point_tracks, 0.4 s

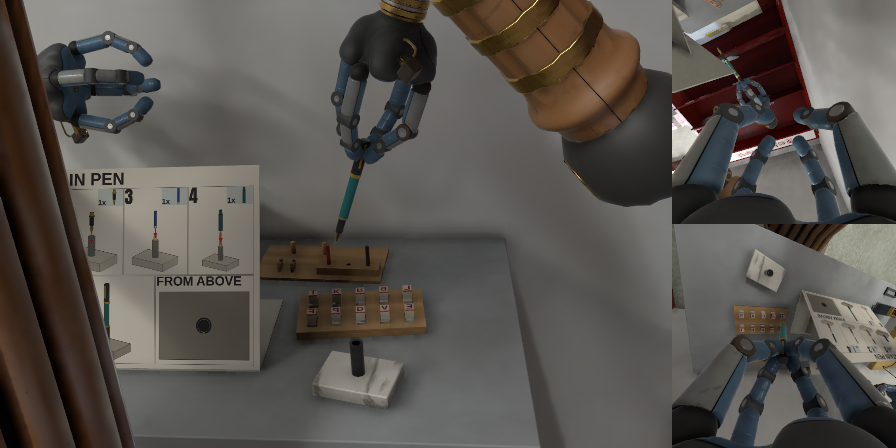R 36 -104 1004, -25 86 45, -76 -46 46, 9, tips 0 -15 178, 13 0 178, 0 13 179, -15 0 178. L -308 -225 1183, 99 -1 -14, 14 -4 99, 46, tips 0 33 179, 32 0 179, 0 -33 179, -33 0 179. Base. Camera 674, -7 -89 -45
0: (386.8, 60.1, 0.949)
1: (369.9, 149.9, 0.997)
2: (353.4, 141.0, 1.010)
3: (0.000, -0.015, 0.178)
4: (0.013, 0.000, 0.178)
5: (0.000, 0.013, 0.179)
6: (-0.015, 0.000, 0.178)
10: (68.9, 83.5, 1.200)
11: (148.3, 83.8, 1.216)
12: (131.7, 77.7, 1.151)
13: (0.000, 0.033, 0.179)
14: (0.032, 0.000, 0.179)
15: (0.000, -0.033, 0.179)
16: (-0.033, 0.000, 0.179)
base: (0.000, 0.000, 0.000)

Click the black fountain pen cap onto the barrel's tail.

0: (350.4, 110.6, 0.892)
1: (355.9, 203.4, 0.942)
2: (343.0, 199.4, 0.952)
3: (0.000, -0.001, 0.170)
4: (-0.007, 0.001, 0.165)
5: (-0.001, -0.009, 0.165)
6: (0.006, -0.001, 0.165)
10: (69.2, 83.6, 1.200)
11: (148.6, 83.9, 1.216)
12: (132.0, 77.7, 1.150)
14: (0.033, -0.001, 0.180)
